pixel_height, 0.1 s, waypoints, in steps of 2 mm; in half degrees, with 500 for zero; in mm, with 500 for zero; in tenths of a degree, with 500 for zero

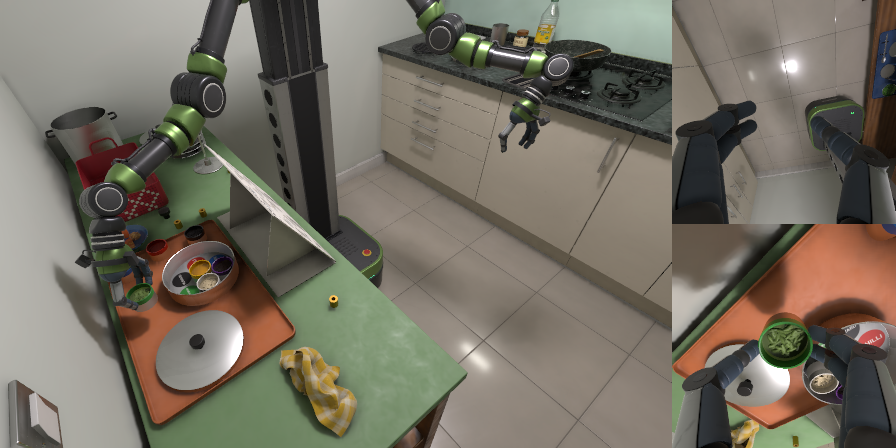R -513 657 512, 0 100 0, -5 0 100, 50, tips 0 -34 145, 12 34 147, -12 34 147. L 540 621 1020, 0 100 0, -95 0 -32, 60, tips 0 39 145, 12 -38 147, -12 -38 147. Base. Camera 1627, -4 67 74, 100 6 0

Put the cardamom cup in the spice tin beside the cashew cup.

R152283484499463499485t500515497i500487498m500487498 L514144503500500500499t500500500i500500500m500500500 B500500500
